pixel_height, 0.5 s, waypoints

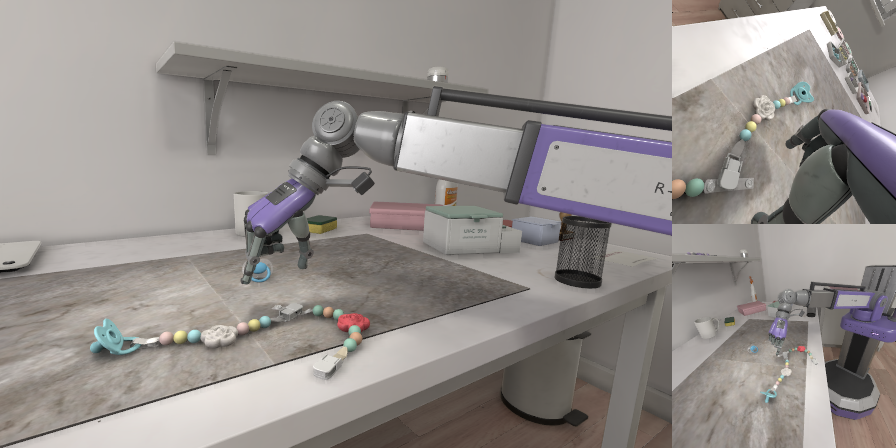R -88 184 557, -5 97 25, -82 10 -56, 50, tips 15 0 122, 15 95 121, 6 37 87, -8 32 78, -18 32 71. Camera 255, 0 20 98, 100 -2 0

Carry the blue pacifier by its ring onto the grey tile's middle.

R255253053513529520501t500499500i500501500m500500500r500500500l501501500
